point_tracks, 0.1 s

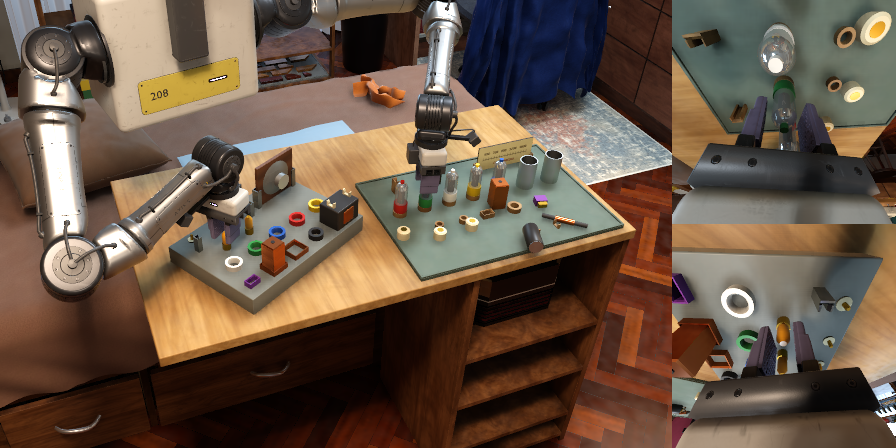R -221 15 1518, -1 78 62, -89 -29 35, 25. L 200 -94 1672, -2 78 62, 10 62 -78, 40. Base. Camera 1829, 1 -78 -62
0: (219.3, 181.7, 1.444)
1: (233.6, 234.0, 1.511)
2: (214.9, 227.4, 1.526)
10: (430.7, 133.7, 1.597)
11: (428.3, 188.4, 1.649)
12: (423.0, 172.5, 1.695)
base: (0.000, 0.000, 0.000)

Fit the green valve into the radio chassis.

0: (219.3, 181.7, 1.444)
1: (233.6, 233.9, 1.511)
2: (214.9, 227.3, 1.526)
10: (430.4, 137.6, 1.603)
11: (428.1, 192.0, 1.654)
12: (422.8, 176.1, 1.701)
